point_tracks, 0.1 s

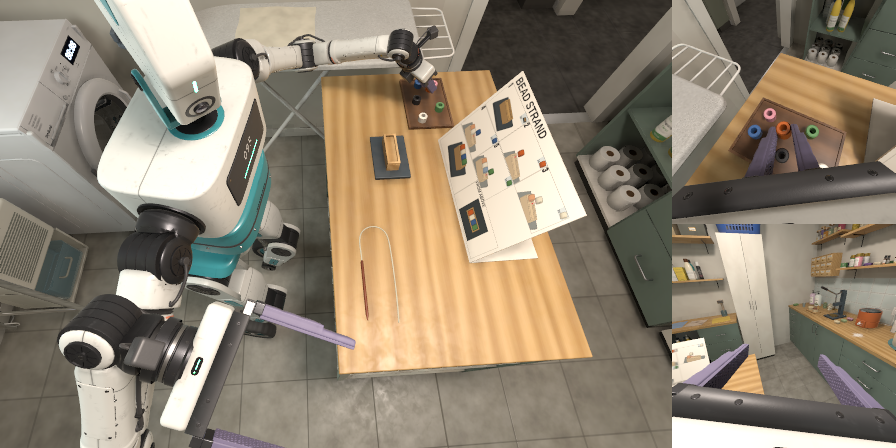R -13 209 410, 92 36 15, -33 92 -23, 128. L 304 -454 1130, 52 7 85, 59 69 -42, 27. Base. Camera 891, 1 -43 -90
0: (226.7, 368.4, 0.392)
1: (344.0, 336.8, 0.427)
2: (302.6, 465.6, 0.393)
10: (416.0, 67.8, 1.028)
11: (432.7, 88.4, 1.120)
12: (422.7, 80.8, 1.140)
base: (0.000, 0.000, 0.000)

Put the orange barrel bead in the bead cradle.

0: (226.8, 368.4, 0.392)
1: (344.0, 336.8, 0.427)
2: (302.7, 465.5, 0.393)
10: (418.0, 63.1, 1.005)
11: (431.6, 87.3, 1.102)
12: (421.6, 81.4, 1.121)
